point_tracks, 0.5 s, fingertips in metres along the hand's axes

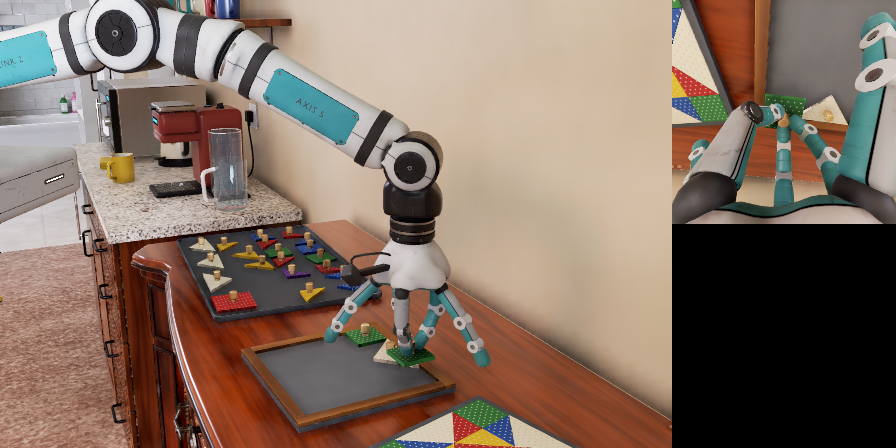R 102 162 990, 1 96 28, 35 -27 90, 11, tips 0 -13 147, 103 -33 136, 8 10 147, -8 11 147, -105 -34 136. Camera 499, -1 -96 -28
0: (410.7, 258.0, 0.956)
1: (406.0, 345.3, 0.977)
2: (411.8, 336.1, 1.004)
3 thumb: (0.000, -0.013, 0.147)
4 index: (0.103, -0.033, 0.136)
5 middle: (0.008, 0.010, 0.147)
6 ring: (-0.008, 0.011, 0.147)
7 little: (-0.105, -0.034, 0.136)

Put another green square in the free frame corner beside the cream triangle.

0: (411.5, 260.2, 0.956)
1: (408.2, 346.0, 0.980)
2: (412.0, 339.9, 0.998)
3 thumb: (0.000, -0.009, 0.146)
5 middle: (0.006, 0.007, 0.146)
6 ring: (-0.007, 0.010, 0.145)
7 little: (-0.103, -0.034, 0.136)
